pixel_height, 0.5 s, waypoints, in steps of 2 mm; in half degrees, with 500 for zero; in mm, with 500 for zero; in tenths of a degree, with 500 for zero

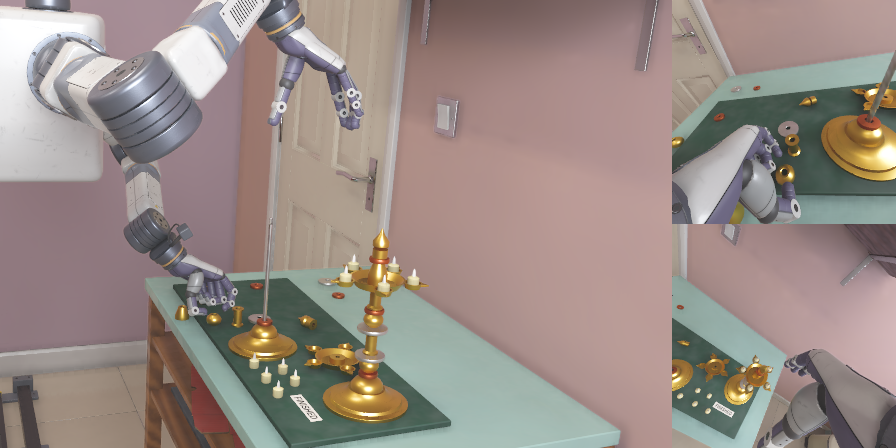R -25 146 1227, 0 100 0, 91 0 41, 96, tips 15 -12 123, 21 106 124, 4 106 125, -13 107 122, -28 104 102. L -198 607 1587, 31 90 -31, -71 0 -70, 23, tips 16 -20 106, 17 -73 108, 6 -43 75, -10 -40 66, -21 -39 59. Base. Camera 1440, 2 24 97, 100 -8 0

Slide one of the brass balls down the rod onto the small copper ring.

R310118647 L214323406500500500492t501495500i501507500m500500500r500500499l500500500
